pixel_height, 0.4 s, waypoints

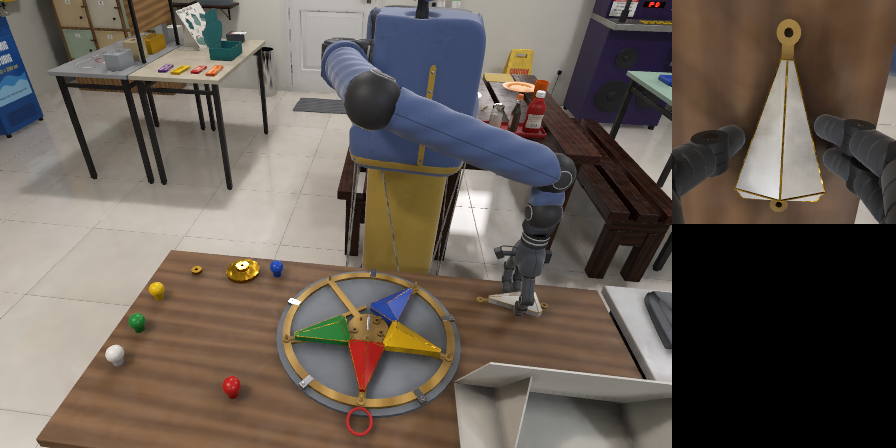R 481 804 830, 1 100 0, 13 0 99, 62, tips 0 -45 177, 15 34 178, -15 46 179. Base. Camera 830, 1 57 82, 100 -1 0

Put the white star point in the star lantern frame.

R514296023500501500500t500500500i500500500m500500500 B500500500
